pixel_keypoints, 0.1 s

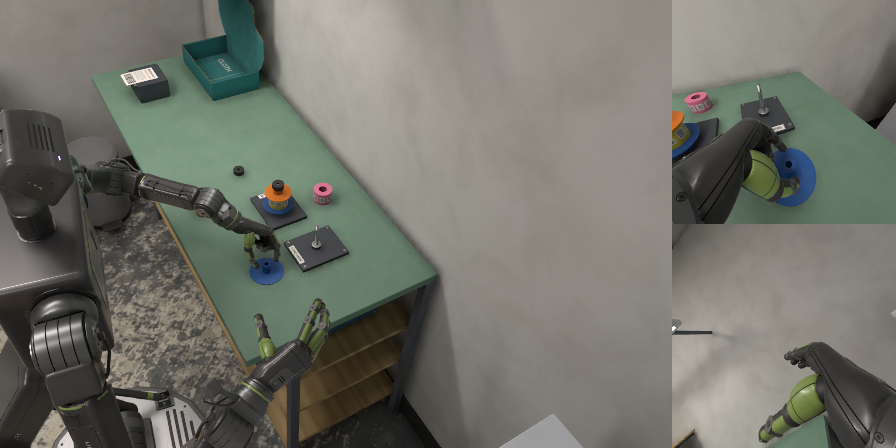R -85 160 1080, -1 -75 67, 94 -24 -25, 96, tips 15 -12 123, 21 106 124, 4 106 125, -13 107 122, -28 104 102. L -191 100 1638, 21 94 27, -89 30 -35, 26, tips 15 -18 125, 15 -75 126, 7 -44 74, -10 -40 66, -21 -39 59. Base. Camera 1301, 6 -69 -72

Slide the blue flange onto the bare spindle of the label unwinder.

R449722500423641500482621500t500500500i500500500m500500500r500500500l500500500 L420496506424561507437555505t500495500i500506500m500500500r500500500l500500500 B500500500
